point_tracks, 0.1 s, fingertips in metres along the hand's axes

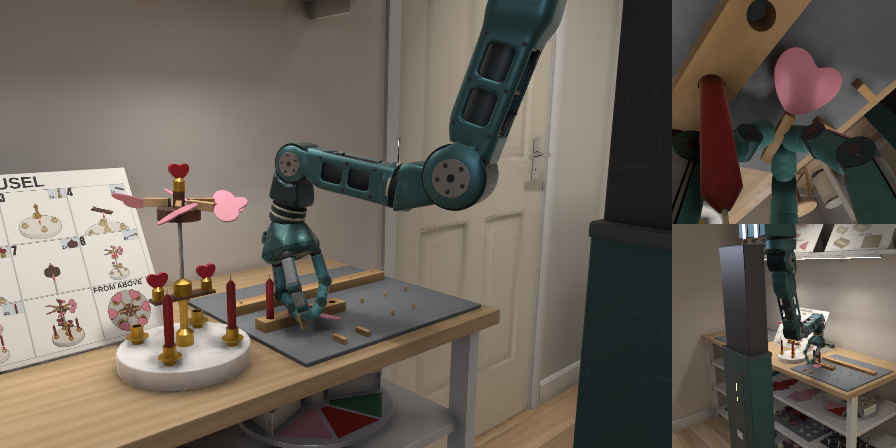R -45 143 956, 27 95 -16, 72 -31 -62, 5, tips 0 -16 153, 6 4 152, -8 5 151. Base. Camera 1162, 0 -98 -18
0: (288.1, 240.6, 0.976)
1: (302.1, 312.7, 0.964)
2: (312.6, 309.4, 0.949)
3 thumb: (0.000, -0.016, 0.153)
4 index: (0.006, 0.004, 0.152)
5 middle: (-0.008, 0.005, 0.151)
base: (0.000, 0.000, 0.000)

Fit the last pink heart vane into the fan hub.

0: (288.4, 230.9, 0.973)
1: (303.5, 302.7, 0.960)
2: (312.1, 299.8, 0.947)
3 thumb: (0.000, -0.006, 0.149)
4 index: (-0.002, -0.002, 0.146)
5 middle: (-0.004, 0.001, 0.148)
